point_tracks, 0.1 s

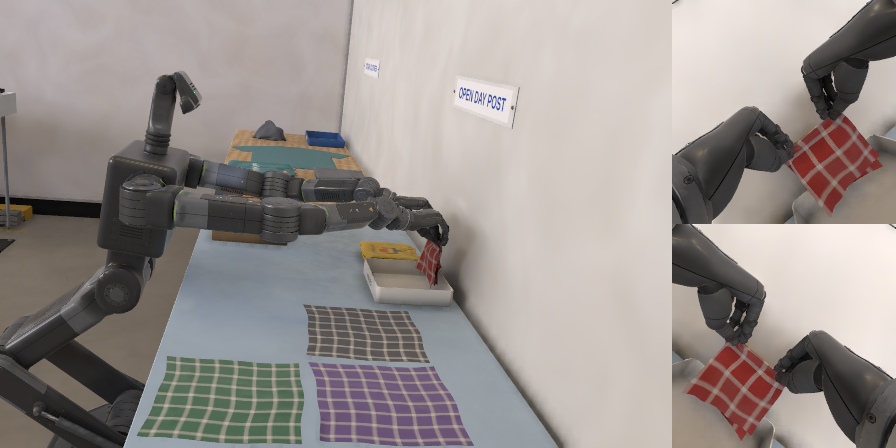R 288 45 1747, 49 73 48, 77 -62 14, 0, tips 14 41 125, 22 52 126, 3 51 125, -12 47 122, -28 48 109. L 279 19 1838, 53 84 9, -82 48 31, 0, tips 16 -40 124, 21 -53 126, 5 -51 125, -13 -47 122, -28 -48 110. Base. Camera 674, 10 -96 -28
0: (418.6, 207.6, 1.689)
1: (434.0, 241.1, 1.745)
2: (439.3, 236.7, 1.748)
3: (0.014, 0.041, 0.125)
4: (0.022, 0.052, 0.126)
5: (0.003, 0.051, 0.125)
6: (-0.012, 0.047, 0.122)
7: (-0.028, 0.048, 0.109)
10: (407.6, 195.3, 1.827)
11: (425.7, 230.9, 1.841)
12: (431.5, 227.7, 1.835)
13: (0.016, -0.040, 0.124)
14: (0.021, -0.053, 0.126)
15: (0.005, -0.051, 0.125)
16: (-0.013, -0.047, 0.122)
17: (-0.028, -0.048, 0.110)
base: (0.000, 0.000, 0.000)

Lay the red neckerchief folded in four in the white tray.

0: (421.0, 213.2, 1.696)
1: (437.5, 245.7, 1.752)
2: (442.6, 241.1, 1.754)
3: (0.020, 0.077, 0.106)
4: (0.018, 0.029, 0.115)
5: (0.004, 0.043, 0.120)
6: (-0.012, 0.048, 0.122)
10: (409.6, 200.0, 1.835)
11: (428.8, 234.8, 1.849)
12: (434.5, 231.5, 1.843)
13: (0.020, -0.074, 0.106)
14: (0.019, -0.031, 0.116)
15: (0.005, -0.043, 0.121)
